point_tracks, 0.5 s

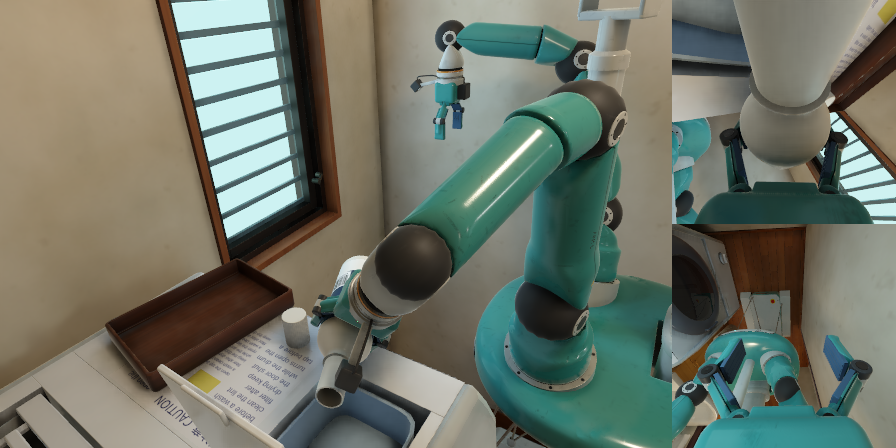R 293 -234 1125, 10 89 44, 60 -41 69, 96. L 12 148 609, -26 48 84, -89 -45 -2, 69. Camera 457, -10 -89 -44
0: (448.8, 85.2, 1.072)
1: (438.3, 139.0, 1.085)
2: (457.0, 127.2, 1.165)
10: (372.2, 300.4, 0.508)
11: (315.3, 314.2, 0.608)
12: (372.0, 342.5, 0.609)

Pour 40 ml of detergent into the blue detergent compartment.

0: (448.9, 85.1, 1.072)
1: (438.5, 139.0, 1.085)
2: (457.1, 127.2, 1.165)
10: (374.0, 290.8, 0.516)
11: (319.4, 315.4, 0.611)
12: (369.3, 342.8, 0.608)
